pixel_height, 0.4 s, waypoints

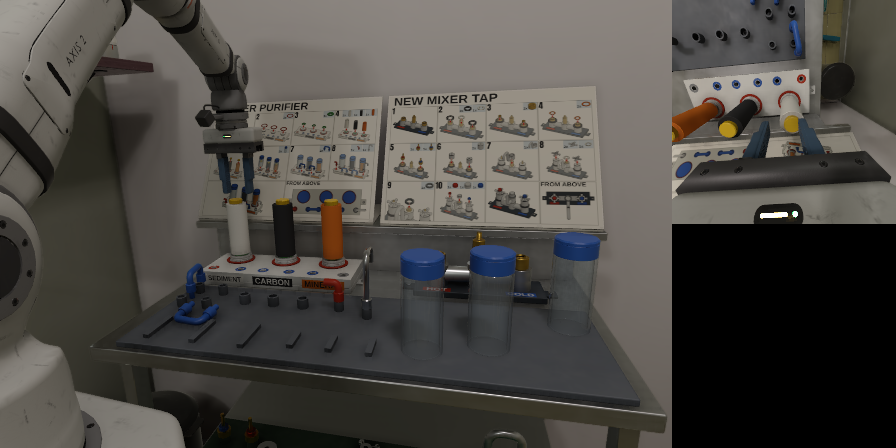R -211 150 914, 0 100 0, -97 0 25, 40. Camera 343, -1 25 97, 100 4 0

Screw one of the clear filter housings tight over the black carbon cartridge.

R262189198500500501510
